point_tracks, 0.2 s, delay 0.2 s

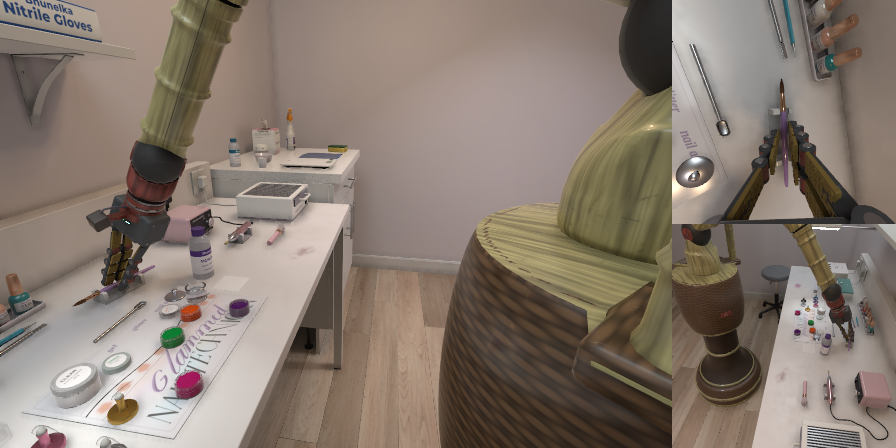R -435 109 685, -48 79 38, -81 -56 15, 15. Camera 373, 0 -94 -34
0: (134.5, 230.4, 0.640)
1: (125.3, 282.2, 0.683)
2: (112.9, 272.0, 0.688)

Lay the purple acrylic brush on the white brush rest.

0: (134.8, 226.5, 0.636)
1: (133.4, 285.1, 0.676)
2: (105.5, 261.8, 0.688)
